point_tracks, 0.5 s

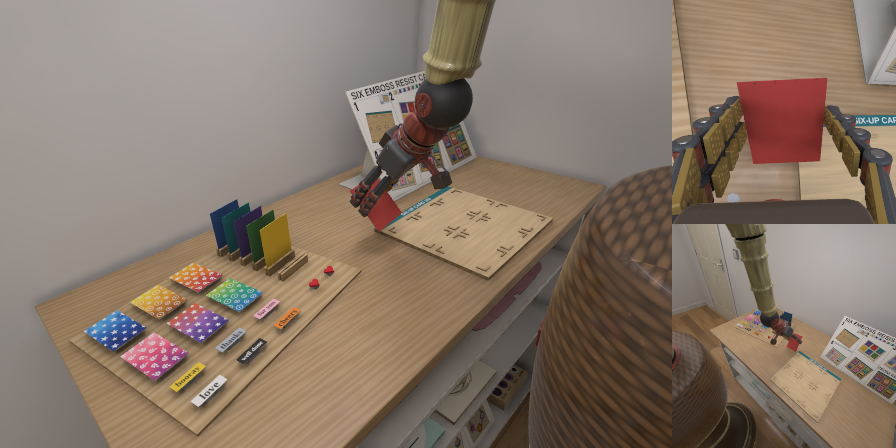R 81 -62 851, -28 43 86, 70 -52 49, 76. Base. Camera 489, -5 -87 -49
0: (398.7, 159.8, 0.748)
1: (358.9, 204.5, 0.828)
2: (389.5, 181.8, 0.874)
base: (0.000, 0.000, 0.000)

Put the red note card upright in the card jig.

0: (426.1, 136.7, 0.815)
1: (401.1, 192.9, 0.878)
2: (427.0, 174.1, 0.926)
